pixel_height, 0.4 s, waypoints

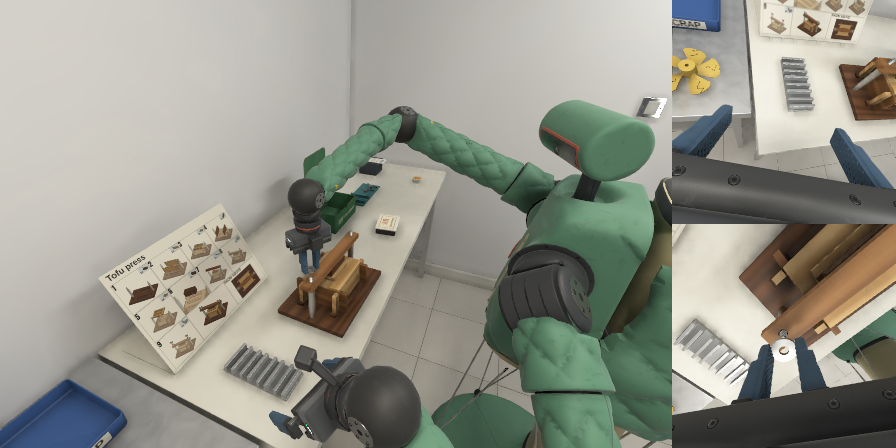R -71 552 729, 1 100 0, 81 -1 58, 25. L -53 521 348, -52 66 54, 67 -8 74, 110. Base. Camera 753, 0 50 87, 100 0 0

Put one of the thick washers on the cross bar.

R309272181500500500475 L303390232 B500499500
